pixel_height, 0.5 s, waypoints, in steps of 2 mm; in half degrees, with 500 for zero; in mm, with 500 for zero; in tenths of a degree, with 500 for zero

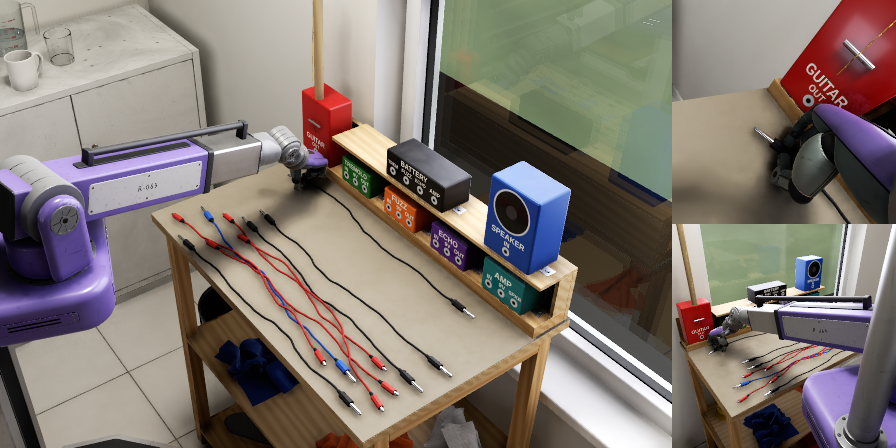R -79 1216 1759, 0 100 8, 50 -7 86, 0, tips 17 36 103, 19 58 103, 7 33 74, -8 29 68, -17 31 60. Base. Camera 2053, 0 61 80, 100 0 0

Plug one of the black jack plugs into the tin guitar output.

R305174436500516501500t504524484i505479483m500500496r500500495l500500498
